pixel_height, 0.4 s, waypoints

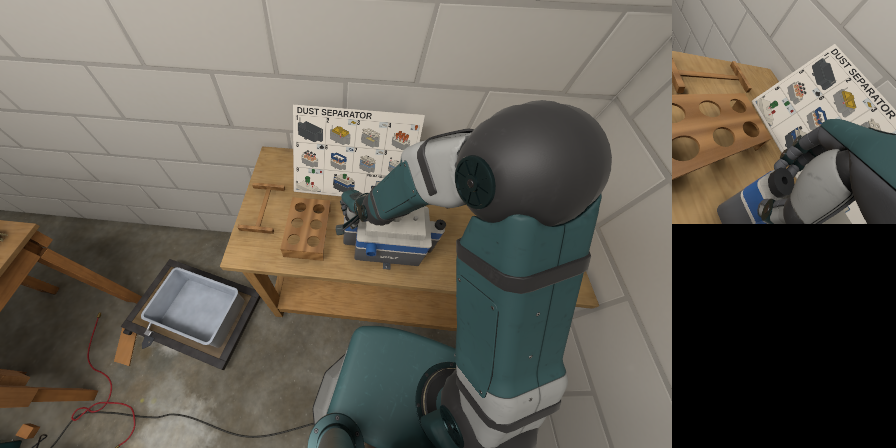R 43 674 435, 0 100 1, -30 -1 95, 35, tips 16 24 124, 22 73 126, 5 76 127. Base. Head 21 58. Camera 825, 0 85 53, 100 0 0

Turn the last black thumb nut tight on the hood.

R356212151499505500496t499500500i499496500m500493498 B500500499
